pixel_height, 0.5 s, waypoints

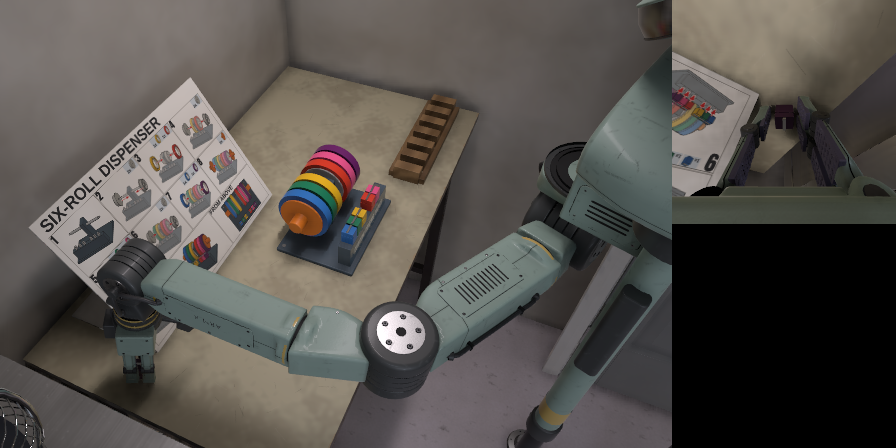R -329 830 440, -21 98 -2, 12 0 -99, 33. Base. Camera 864, -1 74 67, 100 1 0

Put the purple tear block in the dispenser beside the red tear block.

R143363029500500500467 B500500500
